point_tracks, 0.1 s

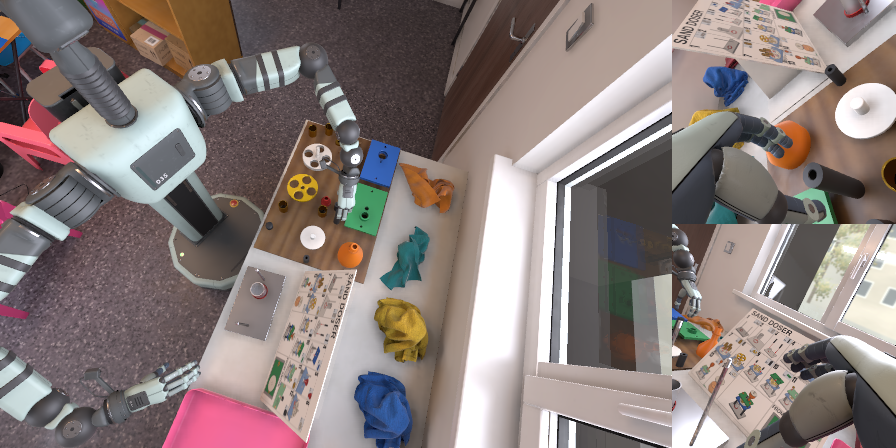R -385 349 744, 35 -21 91, 90 -19 -39, 81, tips 13 -10 103, 18 89 104, 3 90 105, -11 90 102. L 16 -55 1042, -11 35 93, -1 -94 35, 54, tips 13 -5 105, 20 -73 105, 5 -73 106, -9 -34 55. Base. Camera 1829, 10 -35 -93
0: (131.3, 401.8, 0.635)
1: (164.2, 365.2, 0.764)
2: (193.0, 364.9, 0.725)
3: (0.013, -0.010, 0.103)
4: (0.018, 0.089, 0.104)
5: (0.003, 0.090, 0.105)
6: (-0.011, 0.090, 0.102)
10: (344.5, 191.5, 0.930)
11: (339.5, 197.1, 1.055)
12: (339.9, 217.0, 1.029)
13: (0.013, -0.005, 0.105)
14: (0.020, -0.073, 0.105)
15: (0.005, -0.073, 0.106)
16: (-0.009, -0.034, 0.055)
base: (0.000, 0.000, 0.000)

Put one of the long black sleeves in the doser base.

0: (131.3, 401.9, 0.635)
1: (164.2, 365.2, 0.764)
2: (193.0, 364.9, 0.725)
10: (342.9, 194.5, 0.946)
11: (338.7, 200.6, 1.070)
12: (338.8, 218.0, 1.047)
13: (0.013, -0.009, 0.105)
14: (0.020, -0.068, 0.105)
15: (0.005, -0.068, 0.106)
